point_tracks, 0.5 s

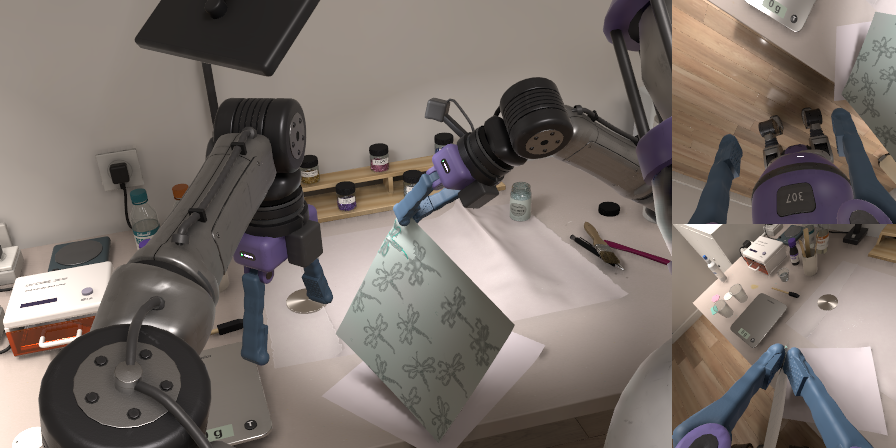R 94 -14 979, -62 50 61, 71 2 71, 1. L -50 101 797, 9 87 49, 55 -45 71, 100. Camera 1519, -9 -87 -49
0: (476.3, 160.8, 0.907)
1: (402.5, 211.4, 0.972)
2: (413.0, 212.0, 0.987)
10: (272.7, 219.3, 0.739)
11: (319.5, 289.8, 0.839)
12: (251.8, 351.9, 0.755)

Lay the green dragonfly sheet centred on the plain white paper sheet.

0: (484.5, 171.6, 1.004)
1: (416.7, 218.2, 1.067)
2: (425.3, 218.5, 1.081)
10: (272.8, 219.3, 0.739)
11: (319.6, 289.8, 0.839)
12: (251.9, 351.9, 0.755)
